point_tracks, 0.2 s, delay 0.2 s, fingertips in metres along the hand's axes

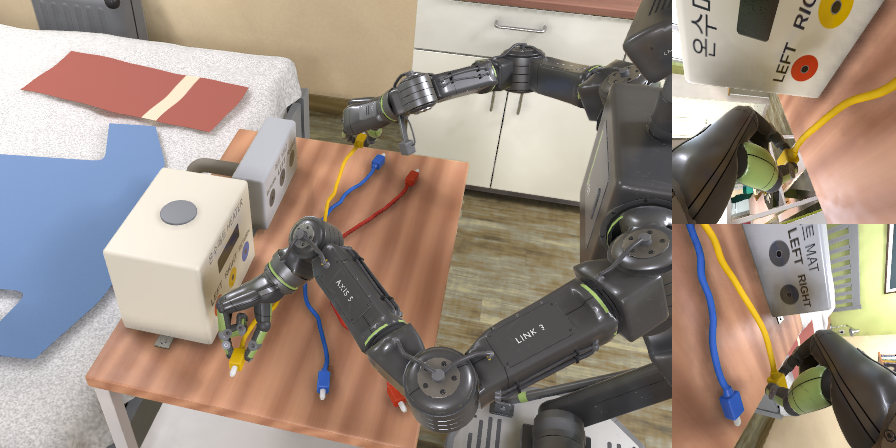R 52 -185 1573, 0 27 96, -100 -1 0, 5, tips 23 33 124, 16 61 125, 6 45 62, -10 43 56, -22 42 51. L -152 201 1140, -12 98 15, 98 14 -15, 5, tips 15 -33 124, 15 -61 126, 6 -45 63, -10 -43 56, -22 -41 51. Base. Camera 1809, 0 -75 -66
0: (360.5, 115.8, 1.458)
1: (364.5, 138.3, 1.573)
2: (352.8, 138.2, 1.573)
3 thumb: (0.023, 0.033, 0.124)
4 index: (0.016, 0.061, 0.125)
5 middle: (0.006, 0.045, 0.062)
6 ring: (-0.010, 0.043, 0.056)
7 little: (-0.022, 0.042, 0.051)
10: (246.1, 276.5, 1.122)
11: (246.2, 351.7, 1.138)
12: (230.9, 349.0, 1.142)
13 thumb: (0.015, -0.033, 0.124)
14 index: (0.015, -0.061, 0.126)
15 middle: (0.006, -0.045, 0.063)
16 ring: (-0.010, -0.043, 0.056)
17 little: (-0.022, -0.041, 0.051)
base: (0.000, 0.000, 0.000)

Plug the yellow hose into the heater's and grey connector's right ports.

0: (360.9, 115.9, 1.456)
1: (362.2, 138.4, 1.572)
2: (353.0, 138.4, 1.571)
3 thumb: (0.020, 0.056, 0.115)
4 index: (0.019, 0.039, 0.116)
5 middle: (0.006, 0.045, 0.063)
6 ring: (-0.011, 0.043, 0.055)
7 little: (-0.021, 0.041, 0.051)
10: (248.8, 275.0, 1.122)
11: (245.1, 349.5, 1.140)
12: (233.1, 346.9, 1.144)
13 thumb: (0.018, -0.057, 0.114)
14 index: (0.020, -0.036, 0.115)
16 ring: (-0.011, -0.043, 0.055)
17 little: (-0.021, -0.041, 0.051)
